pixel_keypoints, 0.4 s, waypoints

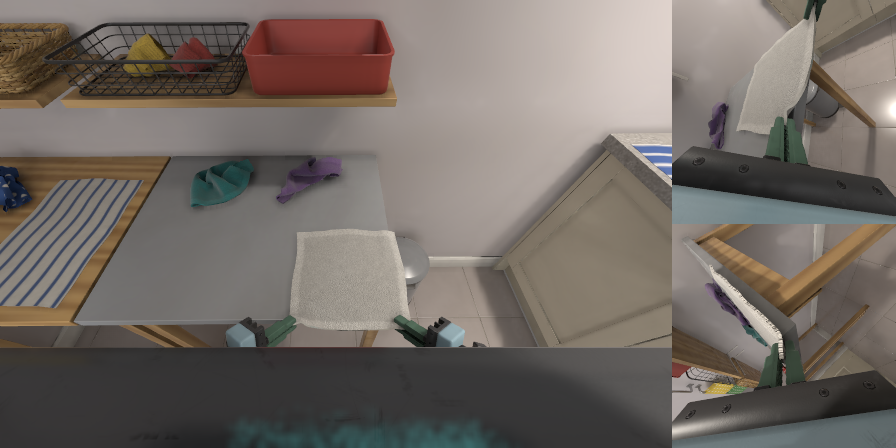R 139 215 557, -62 -26 74, 0 94 33, 7. L -97 207 536, 61 -26 75, 1 95 33, 3. Base. Head 0 52. Camera 580, 0 -62 -79

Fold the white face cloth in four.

R617696492564637496564649492 L401705500453656502452639498 B500500500 E500499
